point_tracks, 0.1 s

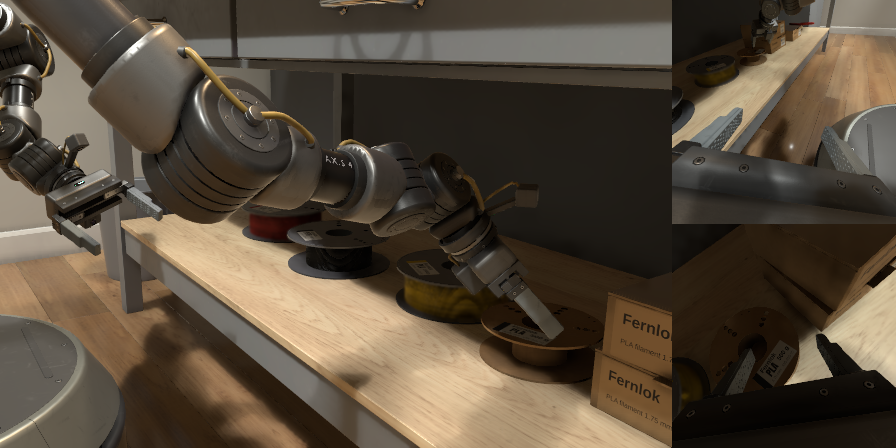R 252 109 848, 67 71 20, 3 24 -97, 86. L -325 7 1047, 79 49 -37, -59 43 -69, 110. Camera 404, 0 -97 -25
0: (476.0, 242.8, 0.824)
1: (523.9, 295.7, 0.900)
2: (551.3, 326.9, 0.797)
10: (74.1, 190.8, 1.091)
11: (89.3, 246.7, 1.002)
12: (156.8, 210.0, 1.092)

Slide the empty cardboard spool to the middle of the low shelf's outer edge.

0: (485.7, 248.4, 0.834)
1: (532.3, 300.2, 0.909)
2: (560.5, 331.6, 0.807)
